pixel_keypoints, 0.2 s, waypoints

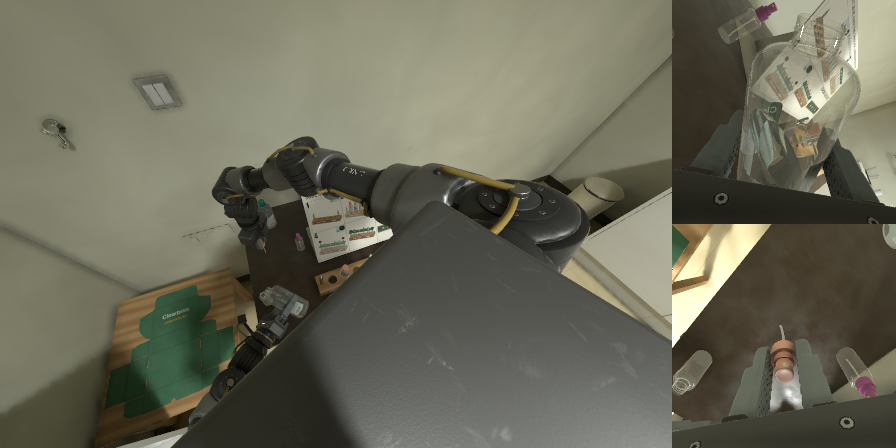R -276 70 826, 0 58 81, 21 -80 57, 22. L -156 253 754, 45 -64 63, 60 -30 -74, 62. Base. Head -44 54. Camera 864, 0 -58 -81

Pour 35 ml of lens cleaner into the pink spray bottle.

R415498500424532504426522496 L428659535452606520451614517 E501500
